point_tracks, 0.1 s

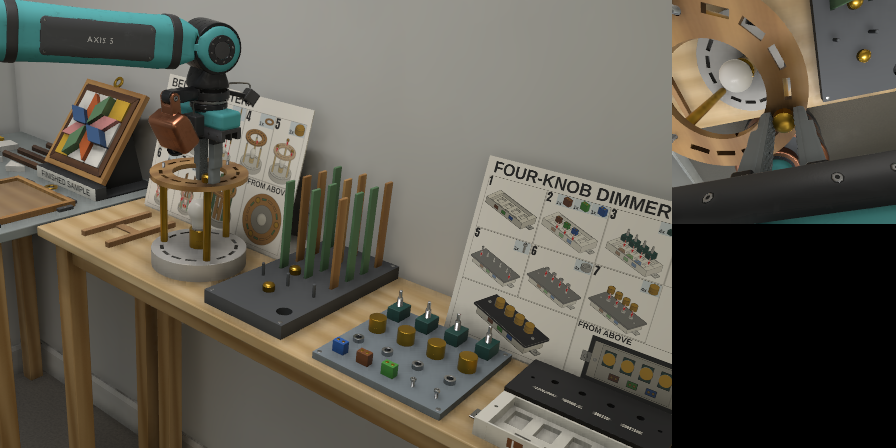R -225 -87 1331, -7 93 36, 79 27 -55, 21. Camera 619, 7 -93 -36
0: (207.7, 106.3, 1.288)
1: (199.0, 170.8, 1.342)
2: (215.1, 176.3, 1.320)

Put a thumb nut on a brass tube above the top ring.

0: (207.7, 107.6, 1.289)
1: (201.0, 172.8, 1.341)
2: (212.9, 176.8, 1.324)
